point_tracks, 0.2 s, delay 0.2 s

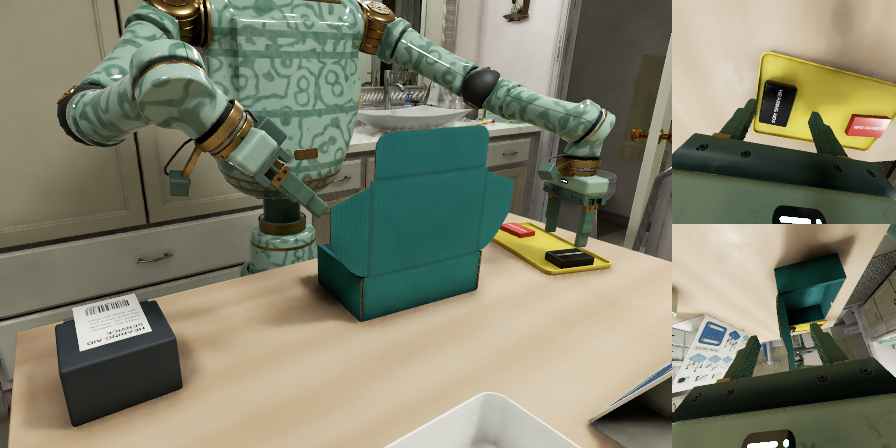R -43 -33 591, 64 55 54, -46 -28 84, 70. L 452 18 882, -1 94 33, -24 -33 91, 73. Base. Camera 372, 0 -94 -33
0: (233.9, 138.6, 0.526)
1: (317.3, 206.7, 0.553)
2: (289.7, 190.4, 0.629)
10: (575.8, 172.5, 0.841)
11: (548.4, 224.4, 0.924)
12: (582.0, 240.6, 0.839)
base: (0.000, 0.000, 0.000)

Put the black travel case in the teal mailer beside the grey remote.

10: (579.7, 184.0, 0.847)
11: (554.6, 235.4, 0.925)
12: (584.6, 250.7, 0.849)
